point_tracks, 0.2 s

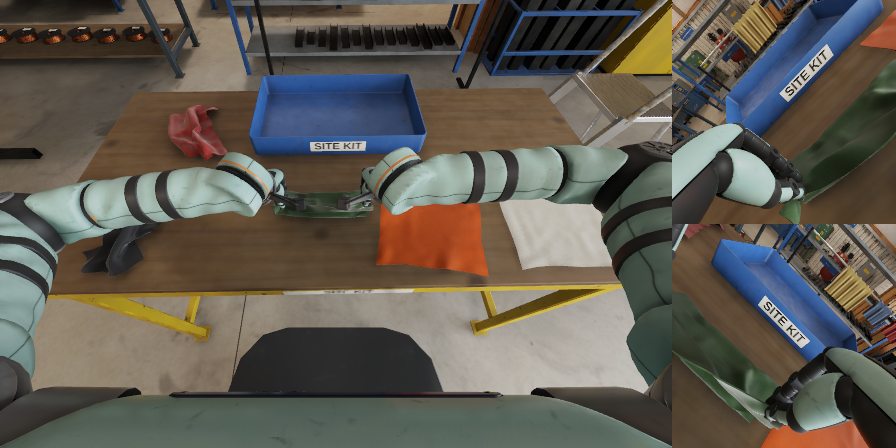R 64 -50 552, -6 51 86, -3 -86 51, 0, tips 14 35 104, 18 42 105, 6 40 105. L -119 -49 562, 4 51 86, 2 86 -51, 0, tips 13 -33 105, 18 -44 106, 4 -37 104. Base. Head 0 55. Camera 556, 0 -52 -86
0: (375.8, 159.0, 0.450)
1: (365.3, 203.5, 0.547)
2: (364.4, 195.9, 0.557)
3: (0.014, 0.035, 0.104)
4: (0.018, 0.042, 0.105)
5: (0.006, 0.040, 0.105)
10: (266.2, 161.4, 0.459)
11: (280.4, 204.2, 0.557)
12: (281.2, 196.7, 0.568)
13: (0.013, -0.033, 0.105)
14: (0.018, -0.044, 0.106)
15: (0.004, -0.037, 0.104)
base: (0.000, 0.000, 0.000)
head: (0.000, 0.959)

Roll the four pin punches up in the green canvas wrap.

0: (376.2, 155.6, 0.444)
1: (365.5, 201.1, 0.542)
2: (364.7, 193.6, 0.552)
3: (0.017, 0.065, 0.087)
4: (0.016, 0.021, 0.094)
5: (0.005, 0.032, 0.099)
10: (265.2, 158.0, 0.453)
11: (279.7, 201.8, 0.552)
12: (280.5, 194.3, 0.562)
13: (0.017, -0.067, 0.087)
14: (0.015, -0.022, 0.095)
15: (0.005, -0.029, 0.099)
